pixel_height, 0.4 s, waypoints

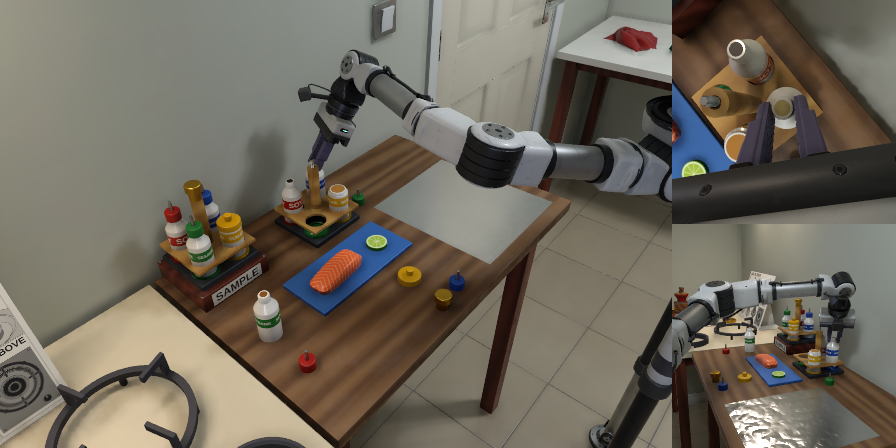R -77 605 1003, -46 87 -16, -32 1 95, 20. Base. Camera 735, -3 62 79, 100 5 0

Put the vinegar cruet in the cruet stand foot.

R315164121500500500490 B500500500
